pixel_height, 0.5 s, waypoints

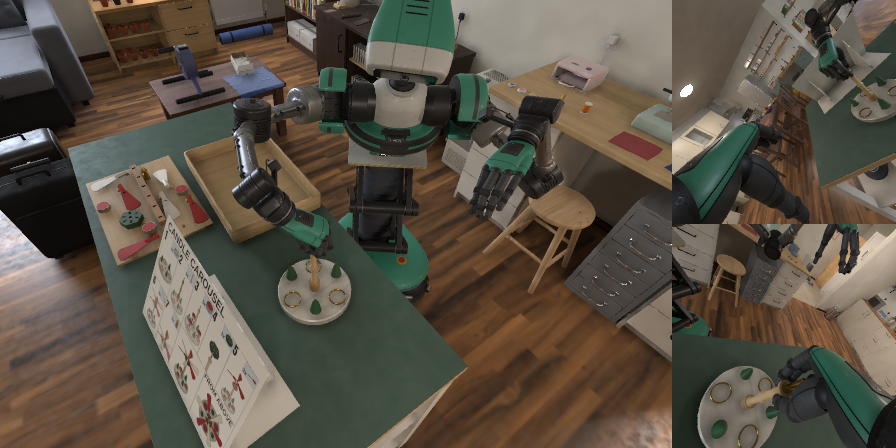R -37 648 506, 0 100 0, 100 0 -4, 8, tips 15 33 124, 24 57 125, 7 56 125, -10 40 65, -22 39 59. L 330 525 537, -9 90 -42, 70 35 62, 96, tips 15 12 123, 21 -106 124, 4 -106 125, -13 -107 122, -28 -104 102. Base. Camera 834, 2 74 67, 100 -2 0

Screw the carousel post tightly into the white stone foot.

R312248186499564500492t501517495i498491497m499492496r500500494l501501495 L486203309i500500500m500500500 B500500500
